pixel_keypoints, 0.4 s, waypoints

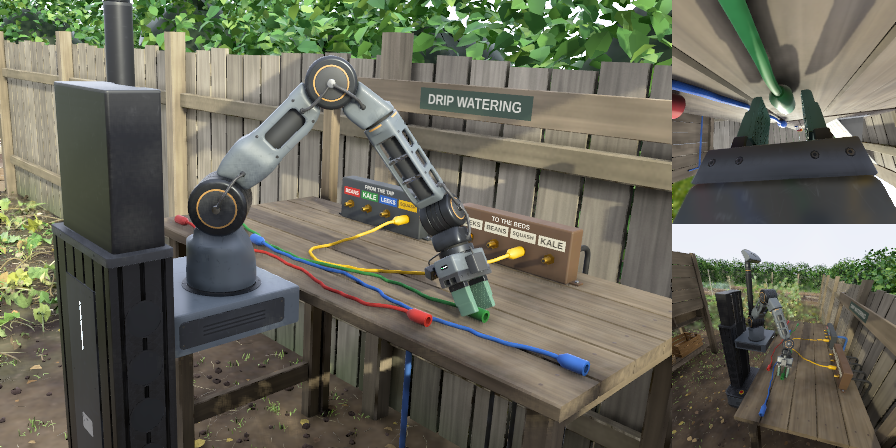R 271 157 1244, 32 93 -19, 77 -13 63, 41. Base. Camera 484, 4 -97 -25

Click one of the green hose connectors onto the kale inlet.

R617538501635627511642623491 B500500500
